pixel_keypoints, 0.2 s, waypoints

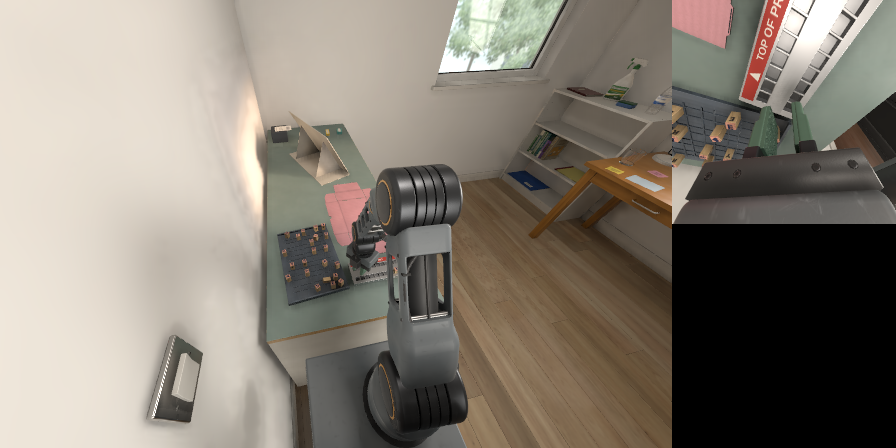R 87 154 794, 0 69 72, 75 48 -46, 21. Base. Head -11 46. Camera 746, 0 -70 -72

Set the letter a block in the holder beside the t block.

R506534496501562491511568500 B500500500 E500500
